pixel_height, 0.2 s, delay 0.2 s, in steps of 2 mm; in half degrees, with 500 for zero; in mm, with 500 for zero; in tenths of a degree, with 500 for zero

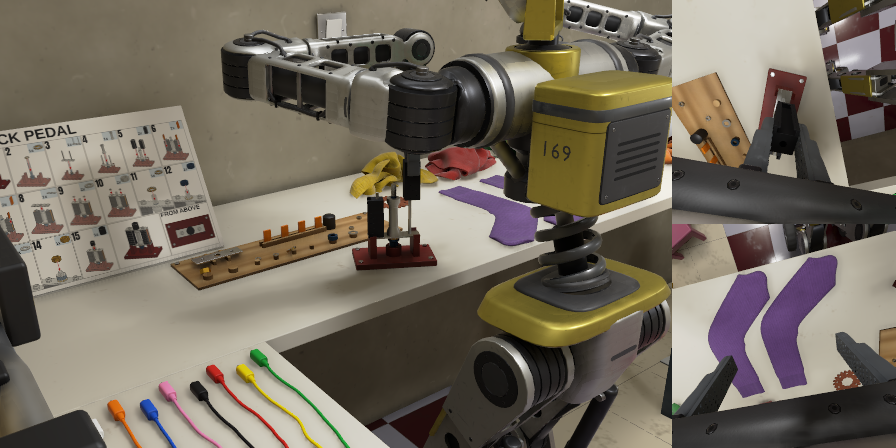R 383 295 1378, 0 100 0, -82 0 -57, 110. L 126 346 1190, 1 100 0, 7 0 -100, 24. Base. Camera 1347, -1 36 93, 100 3 0

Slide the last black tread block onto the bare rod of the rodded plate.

R528112526 L411180487500500500491
